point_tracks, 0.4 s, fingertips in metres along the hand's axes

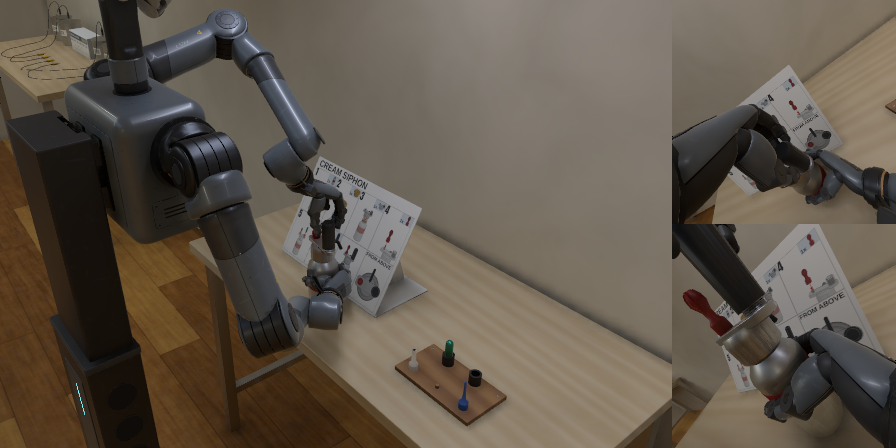R -39 130 1650, -53 -13 84, 83 -27 48, 65, tips 17 6 123, 27 87 124, 6 89 124, -17 91 121. L -22 4 1534, 2 88 48, -75 33 -58, 38, tips 17 -19 124, 26 -74 124, 6 -74 125, -13 -40 67. Base. Camera 1010, -1 -87 -49
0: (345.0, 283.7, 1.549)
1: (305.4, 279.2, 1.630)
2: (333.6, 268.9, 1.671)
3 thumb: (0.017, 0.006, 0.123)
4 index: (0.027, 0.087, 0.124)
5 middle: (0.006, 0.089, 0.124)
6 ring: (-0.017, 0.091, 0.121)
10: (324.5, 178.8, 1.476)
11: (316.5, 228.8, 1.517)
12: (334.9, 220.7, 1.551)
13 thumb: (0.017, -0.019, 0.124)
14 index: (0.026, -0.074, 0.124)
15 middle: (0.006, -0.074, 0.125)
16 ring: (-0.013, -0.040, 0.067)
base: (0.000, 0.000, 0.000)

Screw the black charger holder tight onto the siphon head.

0: (345.0, 283.5, 1.550)
1: (308.0, 278.1, 1.634)
2: (331.2, 269.7, 1.667)
3 thumb: (0.019, 0.023, 0.122)
4 index: (0.026, 0.077, 0.125)
5 middle: (0.007, 0.085, 0.124)
6 ring: (-0.017, 0.087, 0.122)
10: (325.5, 179.4, 1.477)
11: (326.6, 231.3, 1.510)
12: (326.3, 219.2, 1.561)
